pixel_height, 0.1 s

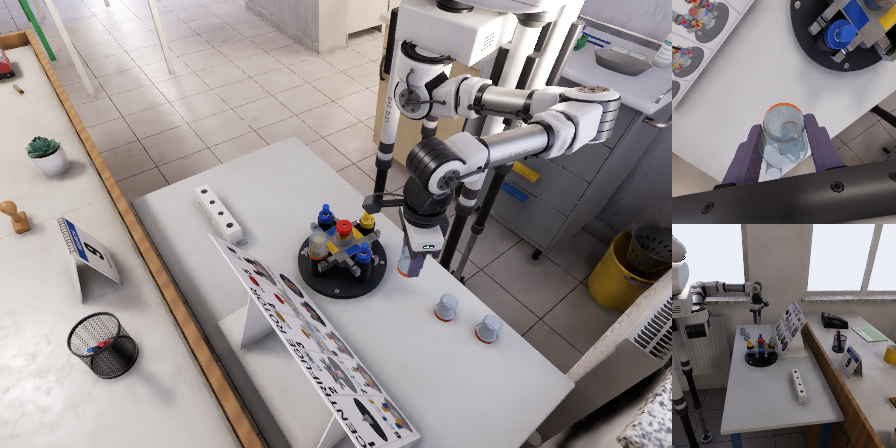R 153 586 448, 1 100 -1, -8 1 100, 41. Base. Camera 774, 2 74 67, 100 -2 0

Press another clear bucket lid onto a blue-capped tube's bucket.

R388243188500500500490 B500500500
